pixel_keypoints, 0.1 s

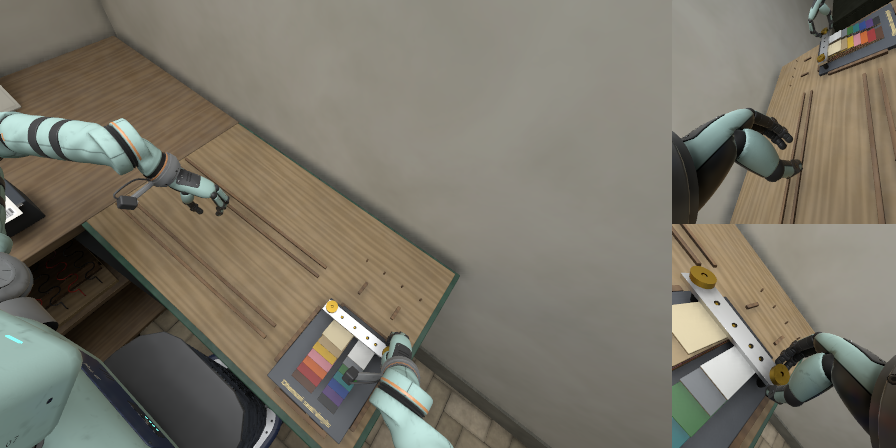R 111 278 646, -12 52 84, 48 -71 51, 29, tips 11 19 104, 20 60 105, 6 61 105. L -276 -30 659, -11 51 85, -99 5 -16, 25, tips 13 -21 104, 20 -58 105, 5 -58 105. Base. Camera 1599, 11 -51 -85

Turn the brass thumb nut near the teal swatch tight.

R569676499551713496551672503t501499500i500500500m500500500 L357424502361478501386477502t500500500m500500500 B500500500
